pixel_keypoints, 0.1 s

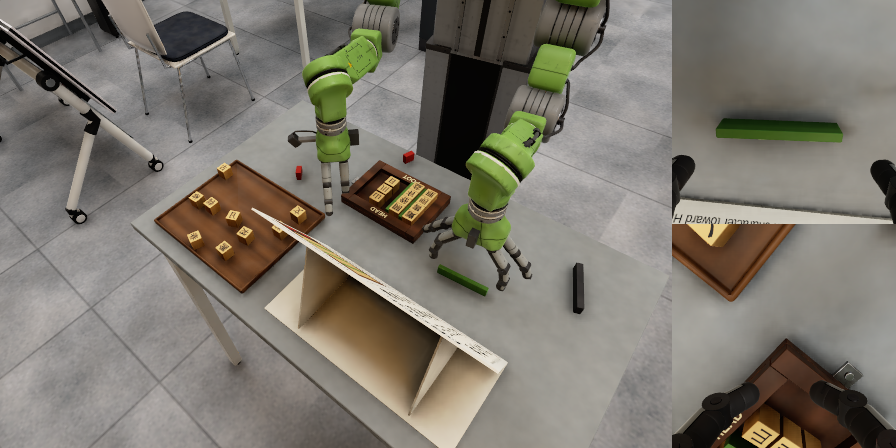R 1 -97 997, 7 63 77, -4 -77 63, 126, tips 18 -104 128, 18 104 128, -18 24 146, -18 -25 146. L 257 72 852, 6 63 77, 83 40 -40, 126, tips 18 99 131, 18 -103 128, -18 -67 147, -18 67 147. Base. Camera 782, -6 -63 -77

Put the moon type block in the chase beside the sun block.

R475374500470472503490404497t500500500i500500500m500501501r500500500 L644495500t500500500i500500500m500500499r500500500 B500500500
